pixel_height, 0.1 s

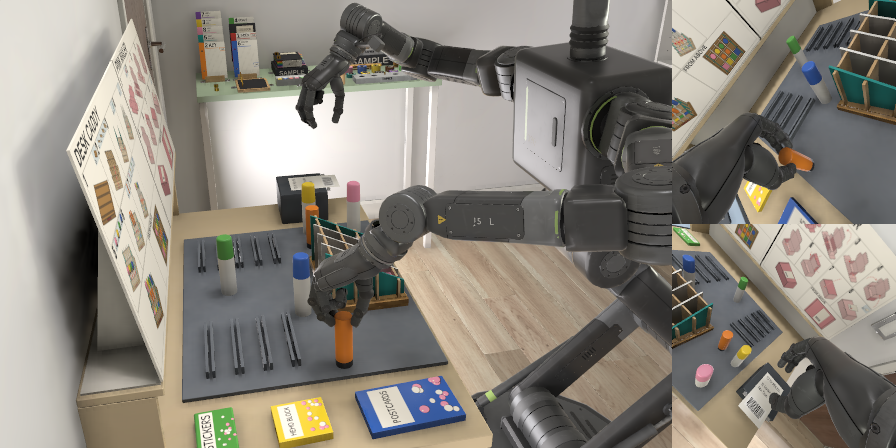R -36 436 1429, 1 100 0, -90 1 -44, 40, tips 15 19 124, 24 74 126, 6 74 125, -10 40 66, -22 39 60. L 0 578 863, 0 100 0, 95 0 -32, 20, tips 15 -28 124, 24 -63 125, 5 -63 125, -10 -40 60, -21 -40 54. Base. Camera 676, -1 44 90, 100 2 0

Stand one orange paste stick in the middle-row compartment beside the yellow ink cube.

R323118240500500500501t500500500i500500500m500500500r500500500l501499500 L342309110500500500485t502478493i498511497m500511496r500499498l500500499 B500500500
